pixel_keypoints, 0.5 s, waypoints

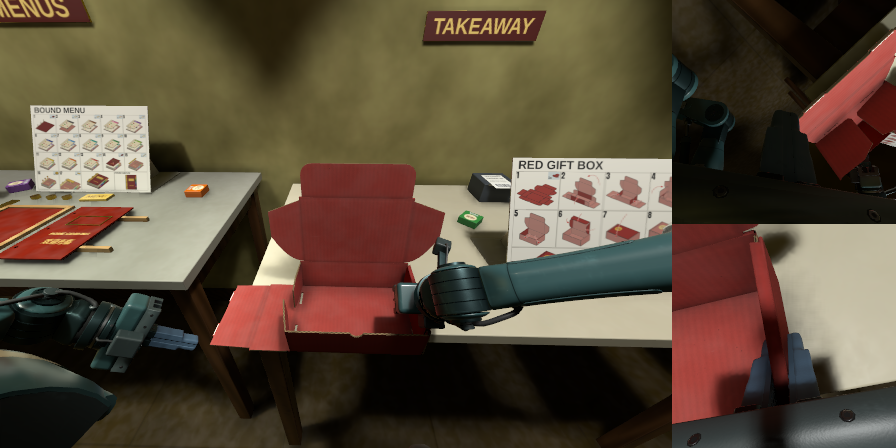R 157 162 504, 2 37 93, 100 2 -3, 9. L -274 221 463, 72 44 53, 48 -87 7, 0. Base. Head 17 34. Camera 454, 0 -83 -56

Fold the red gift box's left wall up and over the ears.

R596609500571616500582617500 L297665546
